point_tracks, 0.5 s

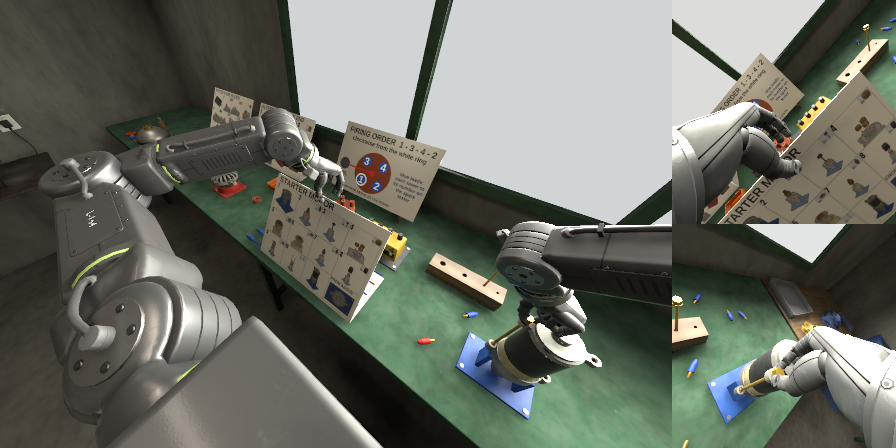R 362 175 416, 0 71 70, 97 17 -18, 2, tips 13 29 104, 13 50 105, 6 38 53, -9 34 48, -18 34 43. L -18 -73 567, 0 71 70, -76 46 -46, 33, tips 12 -16 105, 20 -62 105, 5 -63 106, -8 -34 55, -18 -33 50. Base. Camera 665, 0 -71 -71
0: (578.9, 283.3, 0.332)
1: (523.0, 315.6, 0.418)
2: (536.5, 318.5, 0.414)
3: (0.013, 0.029, 0.104)
4: (0.013, 0.050, 0.105)
5: (0.006, 0.038, 0.053)
6: (-0.009, 0.034, 0.048)
7: (-0.018, 0.034, 0.043)
10: (326.7, 149.4, 0.482)
11: (319.6, 198.4, 0.554)
12: (336.0, 190.0, 0.579)
13: (0.012, -0.016, 0.105)
14: (0.020, -0.062, 0.105)
15: (0.005, -0.063, 0.106)
16: (-0.008, -0.034, 0.055)
17: (-0.018, -0.033, 0.050)
base: (0.000, 0.000, 0.000)

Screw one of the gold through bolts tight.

0: (578.7, 282.7, 0.332)
1: (523.3, 316.5, 0.416)
2: (536.1, 316.8, 0.416)
3: (0.013, 0.028, 0.104)
4: (0.013, 0.051, 0.105)
5: (0.006, 0.037, 0.053)
6: (-0.009, 0.034, 0.049)
7: (-0.018, 0.035, 0.044)
10: (326.5, 149.5, 0.483)
11: (319.4, 198.5, 0.554)
12: (336.0, 190.0, 0.579)
